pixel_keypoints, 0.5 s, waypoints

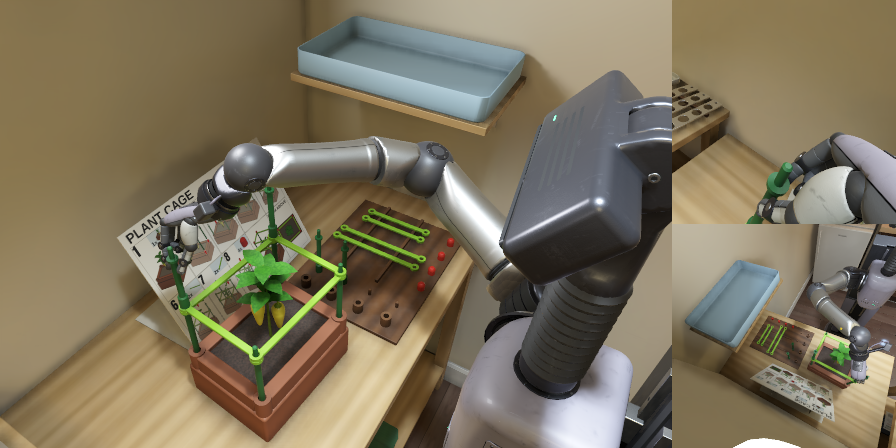R -247 63 786, -19 95 25, -88 -28 38, 2, tips 13 29 105, 14 51 106, 5 37 62, -8 30 54. Base. Camera 1657, 1 -76 -65

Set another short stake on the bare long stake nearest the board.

R344393447347519443324505455t500484500i499513500m500500499r500503501
